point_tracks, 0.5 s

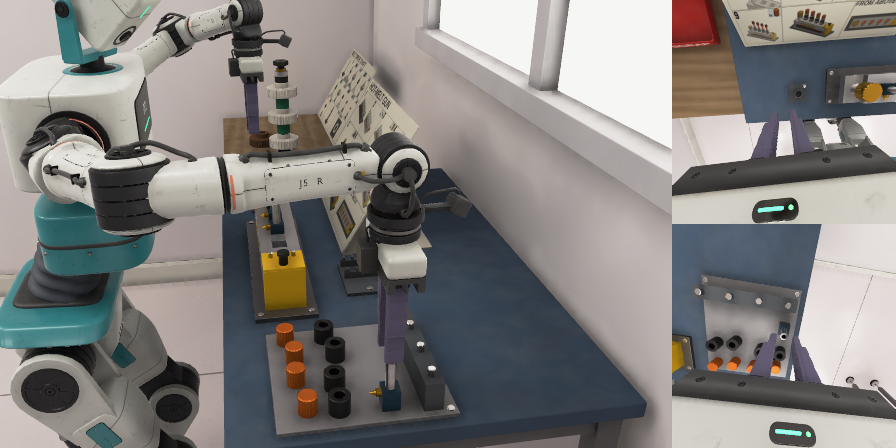R 73 162 882, 0 90 43, 16 42 -89, 28. L -194 -227 1538, 1 91 42, 24 41 -88, 21. Base. Camera 627, -1 -90 -43
0: (392.5, 265.6, 0.831)
1: (385.2, 333.9, 0.904)
2: (393.6, 355.0, 0.861)
10: (248.8, 74.3, 1.487)
11: (253.2, 128.2, 1.520)
12: (251.0, 123.4, 1.556)
base: (0.000, 0.000, 0.000)

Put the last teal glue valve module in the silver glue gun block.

0: (393.3, 267.4, 0.833)
1: (386.8, 335.6, 0.905)
2: (395.3, 356.6, 0.862)
